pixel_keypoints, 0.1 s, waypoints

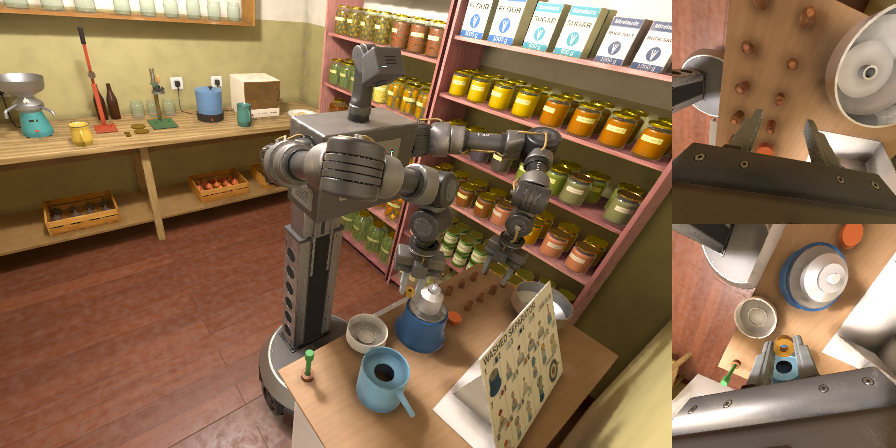R 187 166 882, -11 83 55, 98 17 -6, 27. L 512 165 1124, -11 83 55, 66 47 -59, 58. Base. Camera 1685, 11 -83 -55

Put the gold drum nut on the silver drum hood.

R592532516573588510588588519 L671531501 B500500500
